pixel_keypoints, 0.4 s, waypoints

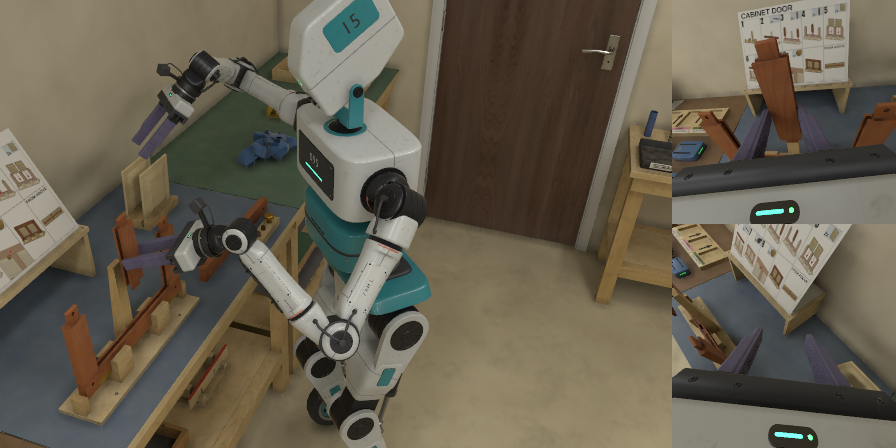R -493 -198 1728, -65 75 15, -43 -51 75, 72. L -436 70 1476, -93 18 33, 18 -55 82, 45. Base. Camera 1194, 2 -83 -56

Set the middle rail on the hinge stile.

R335328500 L346577534306578529296600536 B500500500
